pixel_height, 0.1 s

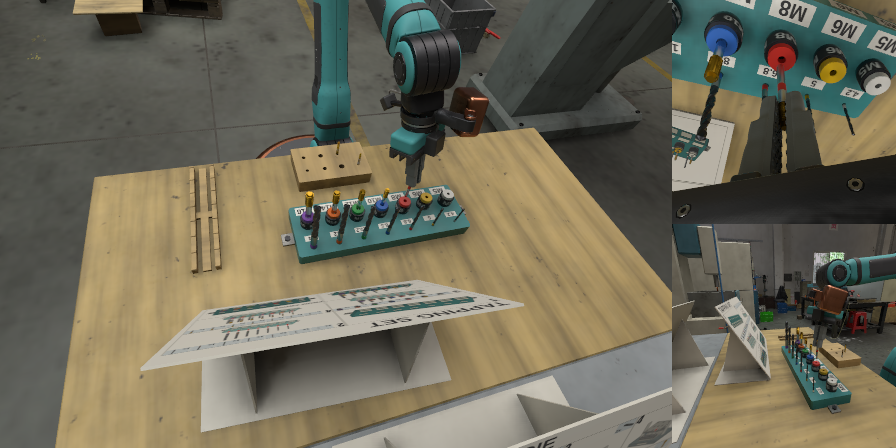R 210 495 456, 18 97 -17, 68 0 73, 6. Camera 627, 9 83 56, 99 -11 0

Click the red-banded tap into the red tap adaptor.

R413180124500500499494
